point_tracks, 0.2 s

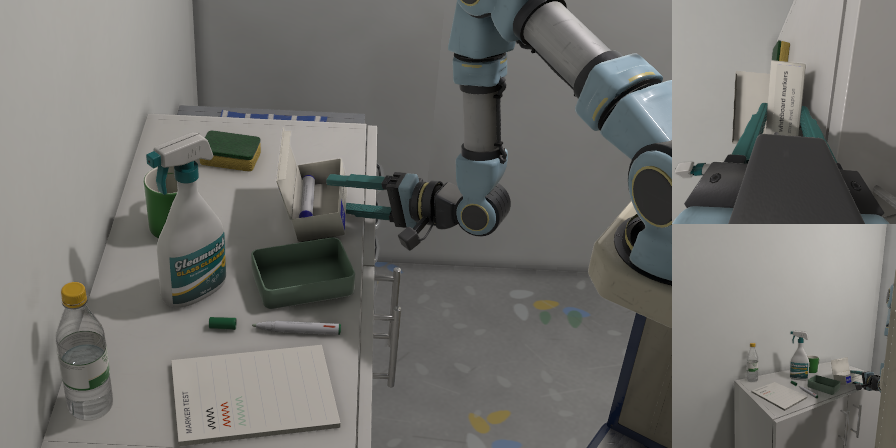R 4 -48 1801, -90 -10 43, 21 77 60, 45. Camera 1109, 3 -79 -61
0: (406.7, 199.7, 1.749)
1: (333.5, 177.1, 1.782)
2: (341.8, 209.0, 1.821)

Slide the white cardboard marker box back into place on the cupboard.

0: (406.7, 203.3, 1.752)
1: (334.3, 178.9, 1.783)
2: (340.9, 210.0, 1.821)
